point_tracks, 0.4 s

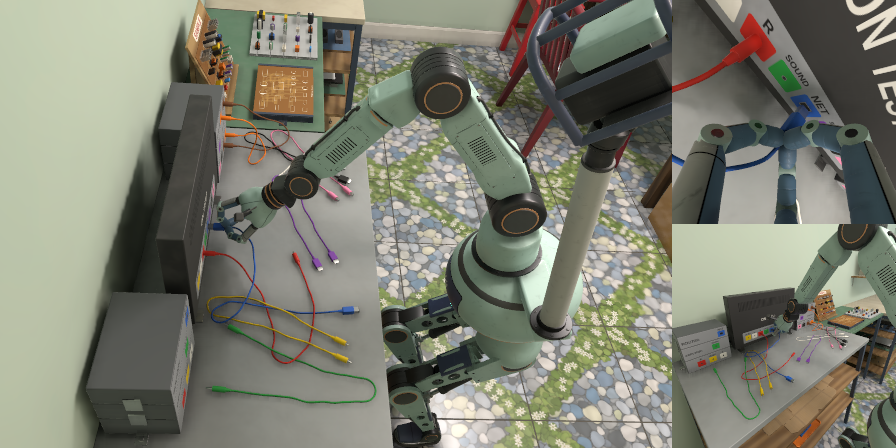R -257 8 1401, -76 43 49, -26 -89 38, 1, tips 0 -8 133, 6 4 130, -7 8 134. Base. Camera 1123, 9 -68 -73
0: (260.4, 203.4, 1.342)
1: (225.6, 230.5, 1.397)
2: (223.8, 222.5, 1.405)
3: (0.000, -0.008, 0.133)
4: (0.006, 0.004, 0.130)
5: (-0.007, 0.008, 0.134)
base: (0.000, 0.000, 0.000)

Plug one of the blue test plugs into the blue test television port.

0: (258.7, 203.9, 1.344)
1: (223.2, 230.2, 1.399)
2: (221.6, 222.5, 1.406)
3: (0.000, 0.001, 0.127)
4: (0.000, 0.000, 0.125)
5: (0.003, -0.002, 0.124)
